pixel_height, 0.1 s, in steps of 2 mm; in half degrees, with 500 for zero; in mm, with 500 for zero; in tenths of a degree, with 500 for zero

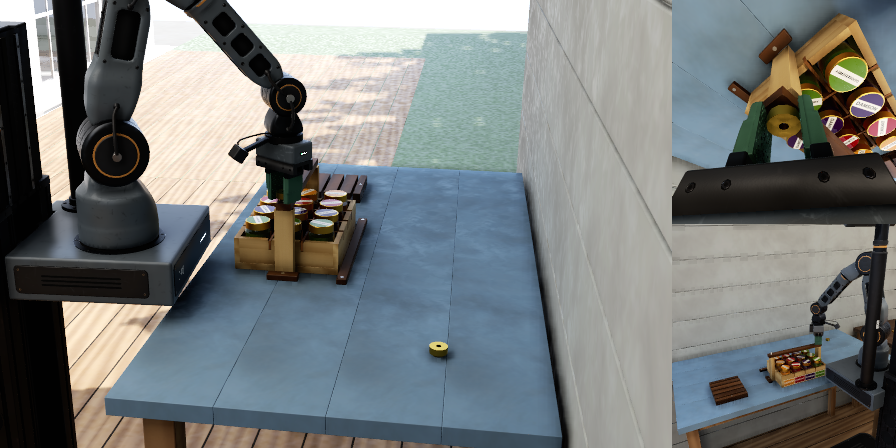R -92 529 1611, 0 100 0, -76 0 65, 29. Base. Camera 1492, 0 34 94, 100 -1 0

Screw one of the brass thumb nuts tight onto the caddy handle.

R284193482500536500515 B500500500
